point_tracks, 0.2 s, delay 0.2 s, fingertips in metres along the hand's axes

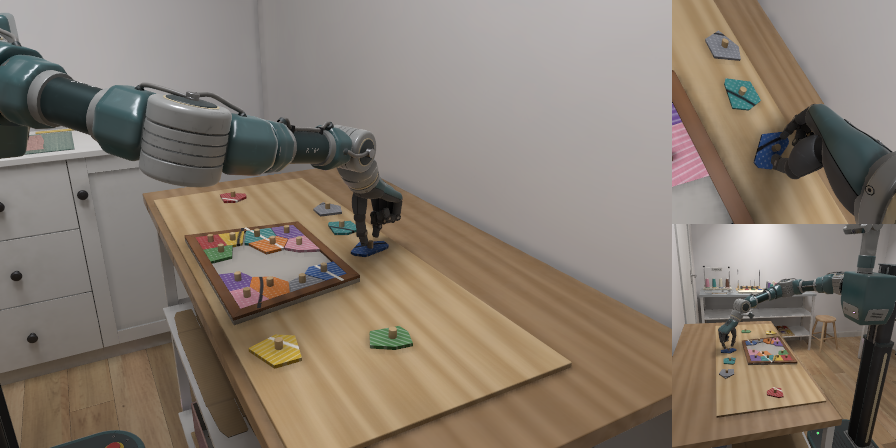R 67 21 1054, 0 93 37, 55 -31 77, 16, tips 15 25 124, 16 69 125, 6 43 74, -10 40 66, -22 39 59. Base. Camera 460, -1 -93 -38
0: (370.5, 174.3, 1.010)
1: (364.6, 236.8, 1.041)
2: (373.9, 230.8, 1.068)
3 thumb: (0.015, 0.025, 0.124)
4 index: (0.016, 0.069, 0.125)
5 middle: (0.006, 0.043, 0.074)
6 ring: (-0.010, 0.040, 0.066)
7 little: (-0.022, 0.039, 0.059)
base: (0.000, 0.000, 0.000)

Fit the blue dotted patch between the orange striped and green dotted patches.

0: (371.1, 179.4, 1.012)
1: (365.9, 240.9, 1.046)
2: (373.2, 235.9, 1.069)
3 thumb: (0.015, 0.029, 0.124)
4 index: (0.016, 0.062, 0.125)
5 middle: (0.006, 0.043, 0.073)
7 little: (-0.021, 0.040, 0.059)
